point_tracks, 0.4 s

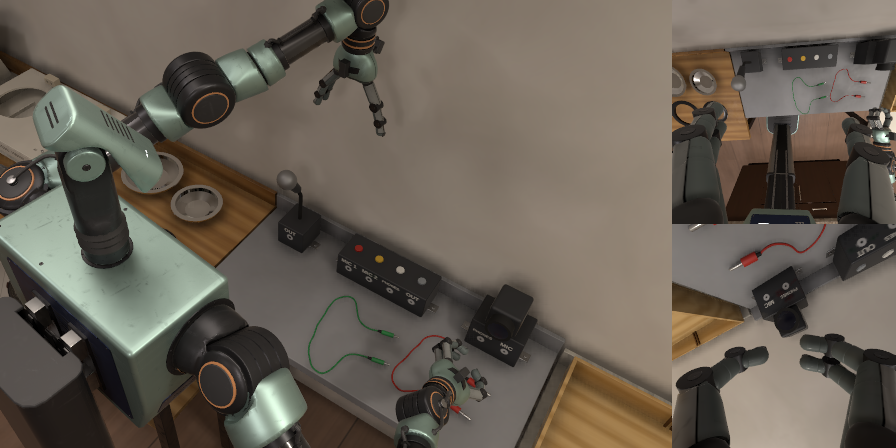R 269 279 1325, 52 -18 84, -60 -78 20, 30, tips 0 -24 129, 12 23 130, -12 23 130. L 28 -221 1291, -7 68 73, 77 50 -39, 126, tips 0 75 145, 12 -74 147, -12 -74 147. Base. Camera 1327, 7 -68 -73
0: (446.2, 384.0, 1.224)
1: (476.3, 371.1, 1.320)
2: (460.5, 350.8, 1.330)
3: (0.000, -0.024, 0.129)
4: (0.012, 0.023, 0.130)
5: (-0.012, 0.023, 0.130)
10: (355.3, 58.4, 1.203)
11: (379.0, 127.5, 1.262)
12: (321.0, 95.1, 1.319)
13: (0.000, 0.075, 0.145)
14: (0.012, -0.074, 0.147)
15: (-0.012, -0.074, 0.147)
base: (0.000, 0.000, 0.000)

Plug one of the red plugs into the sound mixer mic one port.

0: (438.4, 395.9, 1.233)
1: (464.9, 390.2, 1.333)
2: (453.4, 367.5, 1.342)
3: (0.000, -0.025, 0.130)
4: (0.012, 0.023, 0.131)
5: (-0.012, 0.023, 0.131)
10: (355.2, 58.4, 1.203)
11: (379.0, 127.5, 1.262)
12: (321.0, 95.1, 1.319)
